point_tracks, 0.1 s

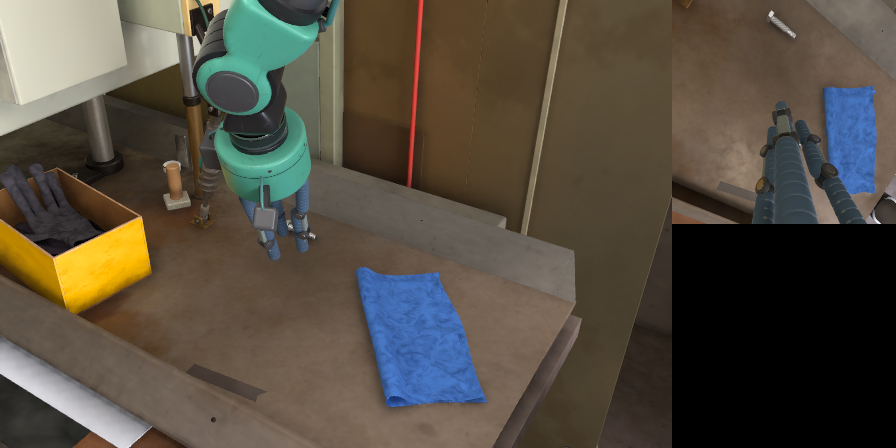R -66 21 916, 9 60 80, 69 -61 39, 28. Camera 610, 0 -84 -54
0: (269.7, 179.2, 0.820)
1: (271.0, 250.4, 0.906)
2: (297.5, 227.5, 0.925)

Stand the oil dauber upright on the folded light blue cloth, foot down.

0: (233.3, 168.8, 0.845)
1: (239.1, 234.2, 0.937)
2: (265.7, 211.8, 0.953)
